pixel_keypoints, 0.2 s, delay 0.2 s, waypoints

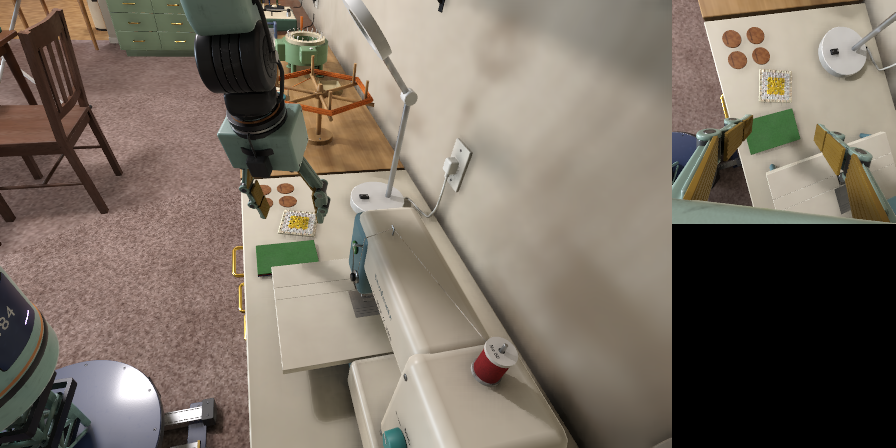R -93 -29 756, 11 56 82, 98 8 -19, 112. Camera 632, 7 -74 -67

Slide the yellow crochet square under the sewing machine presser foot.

R454441622433474608488482633
